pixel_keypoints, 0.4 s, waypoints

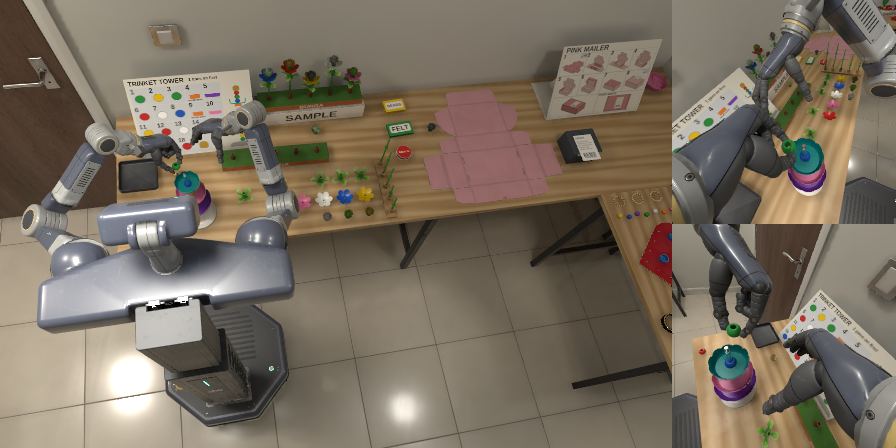R -400 -229 1584, -29 64 71, -81 -56 17, 94, tips 15 -7 124, 21 101 125, 4 101 125, -12 102 122, -28 101 104. L -486 -179 1537, 27 60 76, -57 73 -37, 10, tips 16 -29 124, 15 -63 125, 6 -44 68, -10 -41 60, -22 -40 54. Base. Camera 1685, 8 -40 -91

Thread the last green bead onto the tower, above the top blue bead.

R376344501384402501359375500t500500500i500500500m500501500r500500500l500500501 L324373499342419500347413498t501496499i500504499m500500500r500500500l500500500 B500499500
